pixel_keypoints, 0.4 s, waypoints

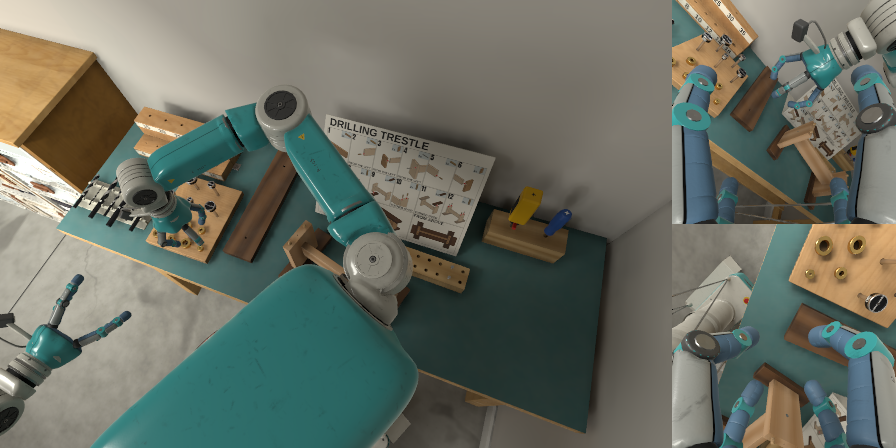R -339 19 898, 7 44 90, 65 -70 29, 57, tips 0 -35 123, 35 0 123, 0 35 123, -35 0 123. L -457 152 747, 42 -66 62, -6 -70 -71, 126, tips 0 73 123, 73 0 123, 0 -73 123, -73 0 123. Base. Camera 1025, -7 -44 -90

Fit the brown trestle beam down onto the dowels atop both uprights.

R344460539347530522382465546t500468500i532500500m500532500r468500500 L206699499t500500500i500500500m500500500r499500500 B501500499
